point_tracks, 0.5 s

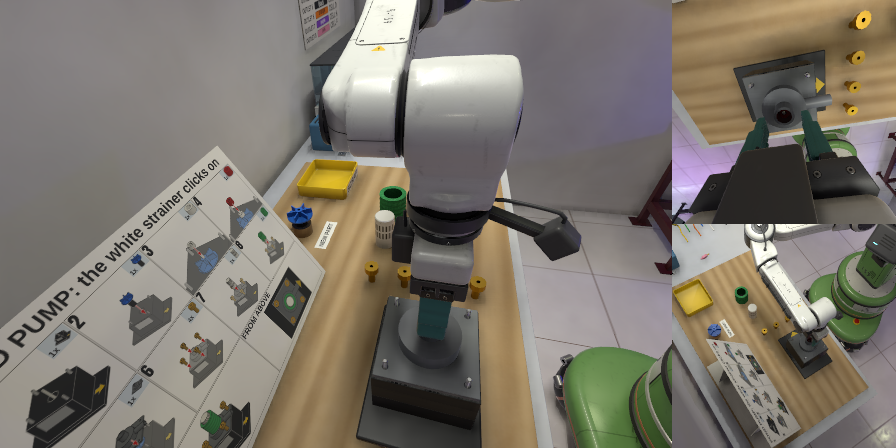R 111 93 382, 10 77 63, 28 -63 73, 48. Base. Camera 494, -10 -77 -63
0: (443.5, 224.0, 0.306)
1: (430.1, 330.8, 0.357)
2: (434.2, 282.3, 0.406)
base: (0.000, 0.000, 0.000)

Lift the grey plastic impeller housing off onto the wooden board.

0: (439.5, 250.1, 0.328)
1: (427.4, 347.1, 0.379)
2: (431.7, 299.2, 0.429)
